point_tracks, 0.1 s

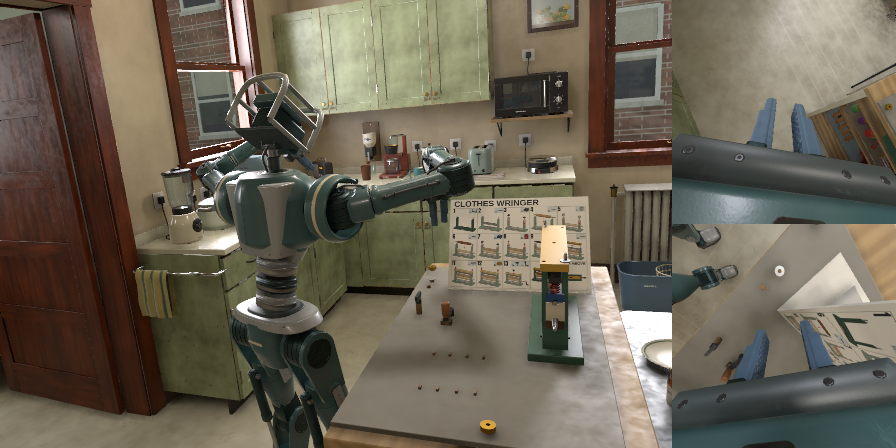R 333 -11 1735, 10 97 23, 76 -22 61, 38. L -106 -231 2177, 62 61 50, 53 15 -83, 20. Base. Camera 655, -10 -97 -23
0: (436.2, 182.8, 1.708)
1: (432.5, 221.5, 1.717)
2: (444.2, 217.5, 1.753)
10: (289.2, 145.9, 2.117)
11: (311.2, 166.3, 2.160)
12: (306.4, 165.6, 2.194)
base: (0.000, 0.000, 0.000)

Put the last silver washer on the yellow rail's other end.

0: (429.1, 183.5, 1.731)
1: (427.9, 221.8, 1.735)
2: (434.9, 217.5, 1.782)
10: (289.2, 145.9, 2.117)
11: (311.2, 166.3, 2.160)
12: (306.4, 165.7, 2.194)
